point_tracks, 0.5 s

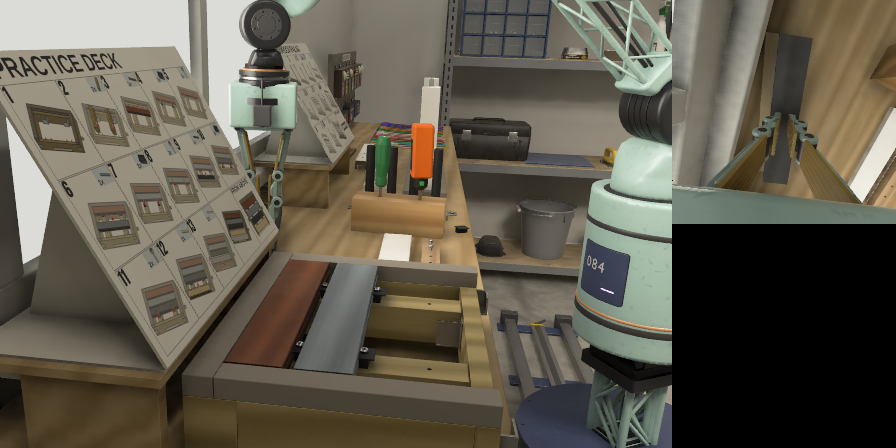R -136 -23 1213, -3 96 28, 100 2 4, 14. Base. Camera 388, 3 -96 -28
0: (263.1, 147.9, 1.179)
1: (253.9, 210.7, 1.212)
2: (272.1, 211.1, 1.213)
base: (0.000, 0.000, 0.000)

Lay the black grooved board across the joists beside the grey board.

0: (268.0, 145.8, 1.178)
1: (258.9, 208.6, 1.211)
2: (277.2, 209.0, 1.213)
